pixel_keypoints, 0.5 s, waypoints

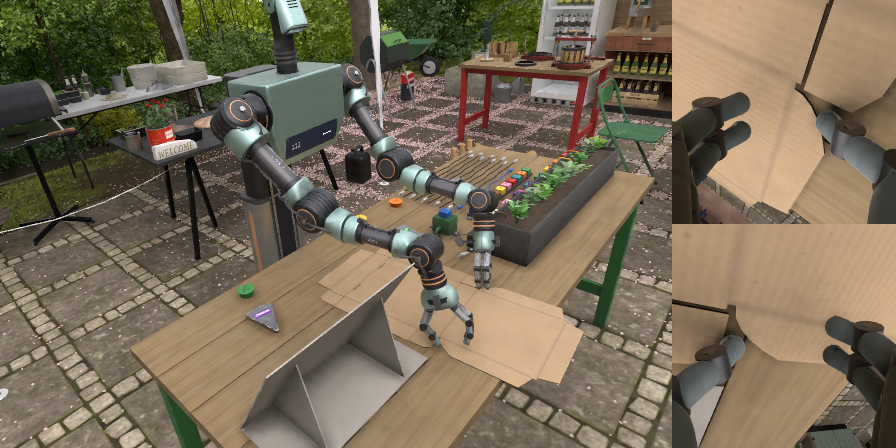R 284 282 1112, 31 93 21, 90 -22 -37, 57, tips 0 -37 145, 12 37 147, -12 36 147. L 429 167 1292, 2 100 -1, 47 0 88, 47, tips 0 32 145, 12 -32 147, -12 -32 147. Base. Camera 832, -8 -87 -48

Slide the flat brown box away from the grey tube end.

R601607501597674503631668500t500499500i500501500m500500500 L646525500650585503645589497t500503501i500499500m500499500 B478500500
